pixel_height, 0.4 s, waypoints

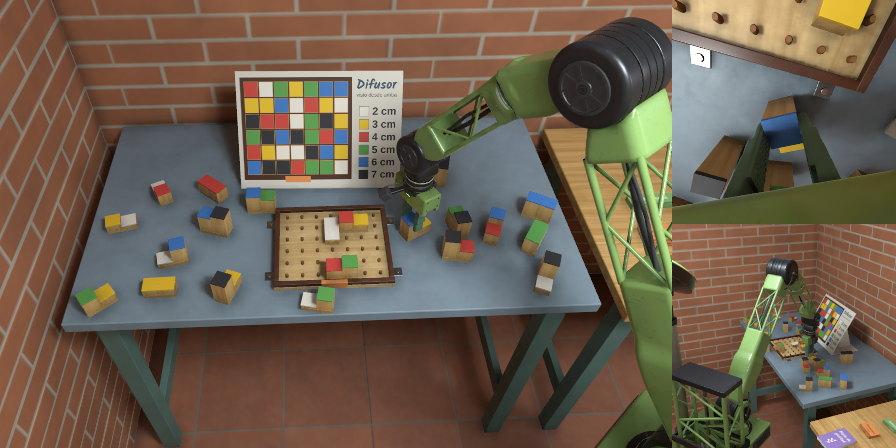R 191 1035 918, 0 100 0, -53 0 85, 34. Base. Camera 1074, 0 75 66, 100 -1 0

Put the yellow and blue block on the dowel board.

R412199127500523500466 B500500500
